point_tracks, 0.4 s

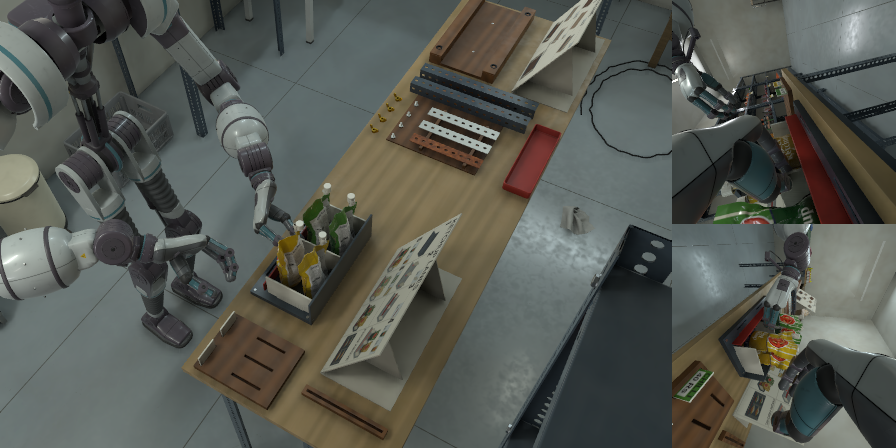R -269 135 1521, 66 74 9, 64 -63 44, 34, tips 21 31 153, 30 85 154, 5 85 154. L -108 40 1751, 80 59 -2, 50 -65 58, 0, tips 20 -49 153, 29 -67 155, 6 -69 154. Base. Camera 1499, -1 -59 -81
0: (182.9, 243.2, 1.510)
1: (210.0, 289.6, 1.509)
2: (226.9, 273.9, 1.533)
3: (0.021, 0.031, 0.153)
4: (0.030, 0.085, 0.154)
5: (0.005, 0.085, 0.154)
10: (258.2, 211.4, 1.754)
11: (296.4, 235.8, 1.756)
12: (292.4, 240.8, 1.745)
13: (0.020, -0.049, 0.153)
14: (0.029, -0.067, 0.155)
15: (0.006, -0.069, 0.154)
base: (0.000, 0.000, 0.000)

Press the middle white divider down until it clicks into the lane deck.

0: (182.9, 243.3, 1.510)
1: (210.0, 289.7, 1.509)
2: (226.9, 274.0, 1.533)
3: (0.021, 0.030, 0.153)
4: (0.030, 0.085, 0.155)
10: (258.8, 213.1, 1.758)
11: (296.9, 237.3, 1.761)
12: (292.9, 242.3, 1.750)
13: (0.025, -0.087, 0.134)
14: (0.028, -0.040, 0.142)
15: (0.007, -0.056, 0.148)
